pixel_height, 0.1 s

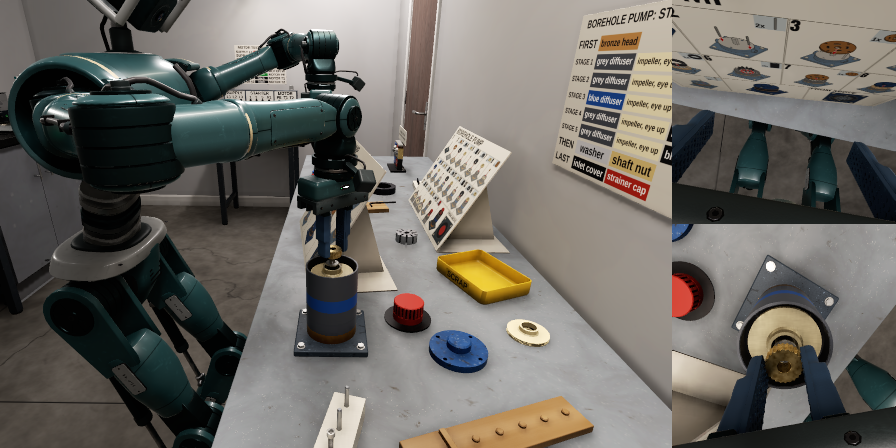R -1 282 610, -1 100 0, -73 -1 -68, 28. L -32 177 948, 0 100 0, 1 0 -100, 110. Base. Camera 457, 1 37 93, 100 -1 0

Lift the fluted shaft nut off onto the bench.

R331240184500500500494 L320143280 B500500500
